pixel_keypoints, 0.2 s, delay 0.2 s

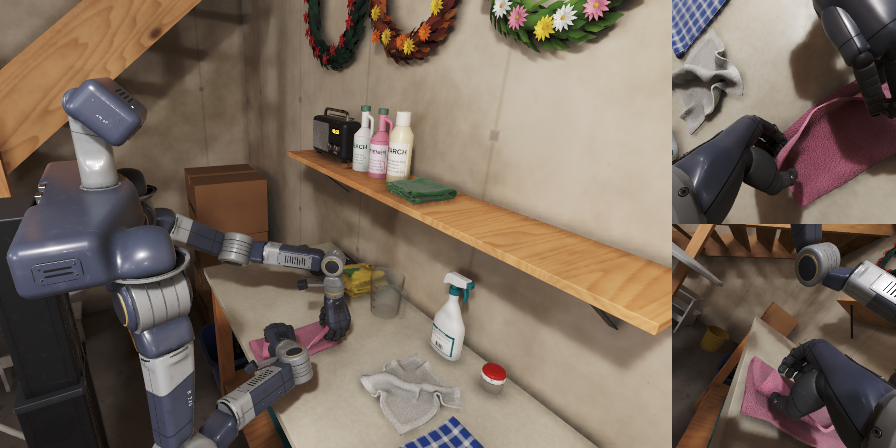R -189 357 1122, -25 56 79, -29 -82 49, 31, tips 15 24 124, 21 70 125, 4 70 125, -12 69 121, -28 72 109. L -34 328 1205, -28 61 74, -39 -78 50, 30, tips 15 -24 124, 21 -69 126, 4 -69 125, -13 -70 122, -28 -72 109. Base. Camera 794, 3 -93 -37

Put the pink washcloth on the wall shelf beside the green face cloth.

R443667477440705474436675480t500499500i500500500m500501500r500500500l500500500 L503635480490654478495672481t500500500i500500500m500500500r500500500l500500500 B500500500
